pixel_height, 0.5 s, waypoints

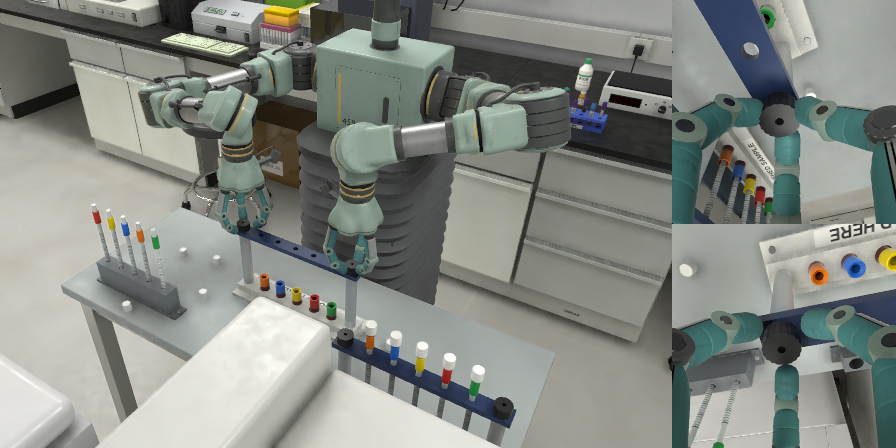R -179 646 942, 0 100 0, 28 0 -96, 36, tips 0 -24 146, 22 9 146, -24 17 147. L 40 649 809, 0 100 0, 42 0 91, 18, tips 0 16 144, 14 -14 146, -14 -5 144. Base. Camera 831, 1 57 82, 100 -1 0

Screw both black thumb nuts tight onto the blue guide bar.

R243221183499478500499t500499500i501505500m502496500 L352263183500501500527t496464471i463542447m548510453 B500500500
